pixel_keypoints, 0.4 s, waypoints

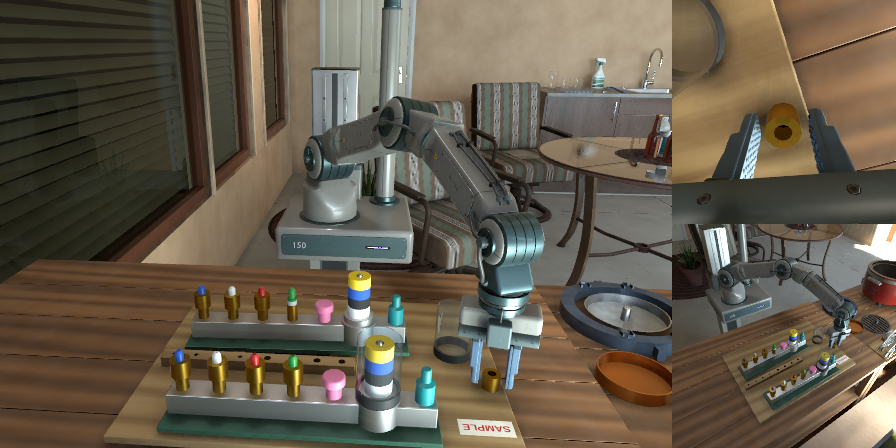R 237 231 756, 0 94 34, 95 10 -28, 38. Base. Camera 1308, 0 -94 -34

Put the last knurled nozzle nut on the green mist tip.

R663624501639723498669731504 B500500500
